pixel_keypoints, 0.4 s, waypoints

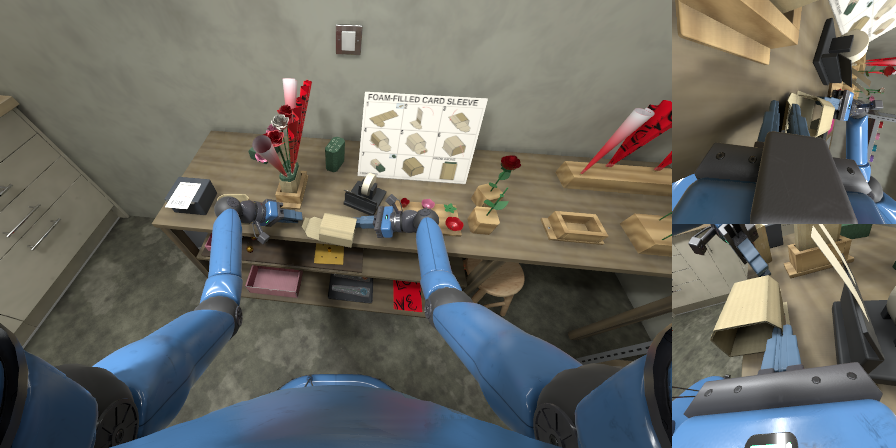R 70 -5 900, -91 2 41, 23 -79 56, 2. L -133 -22 896, 77 9 63, 62 -33 -71, 17. Base. Head 0 54. Camera 754, 0 -58 -81

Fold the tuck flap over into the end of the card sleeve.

R555495500519498503520494497 L426484503462487502456493502 B500500500 E499500
